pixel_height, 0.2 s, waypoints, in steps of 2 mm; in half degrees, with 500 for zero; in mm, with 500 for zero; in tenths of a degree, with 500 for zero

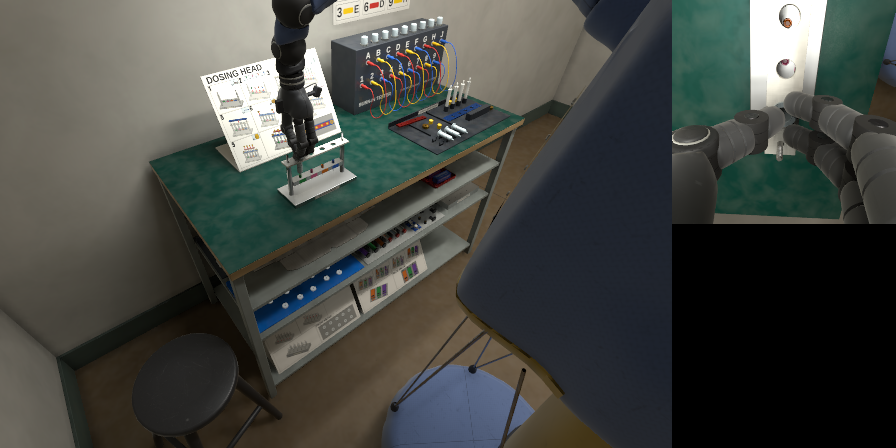R -105 520 850, 0 100 1, 62 0 -79, 0, tips 0 -11 176, 15 9 178, -15 10 178. Base. Camera 1474, 0 68 73, 100 1 0

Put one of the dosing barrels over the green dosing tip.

R298149476500500500500t500512494i500492496m500491496 B500499500
